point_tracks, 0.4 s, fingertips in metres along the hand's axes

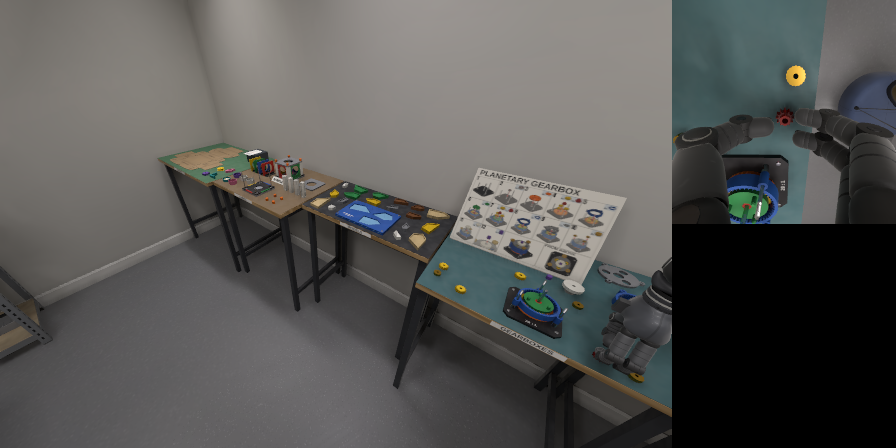R 658 309 581, 0 83 55, -67 41 -62, 23, tips 0 -23 159, 15 22 161, -15 22 160. Base. Camera 615, -1 -83 -56
0: (641.5, 320.2, 0.515)
1: (606.0, 343.9, 0.595)
2: (606.6, 357.0, 0.568)
3 thumb: (0.000, -0.023, 0.159)
4 index: (0.015, 0.022, 0.161)
5 middle: (-0.015, 0.022, 0.160)
base: (0.000, 0.000, 0.000)

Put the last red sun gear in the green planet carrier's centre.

0: (634.4, 325.8, 0.527)
1: (600.5, 348.2, 0.607)
2: (600.9, 361.3, 0.580)
4 index: (0.015, 0.022, 0.160)
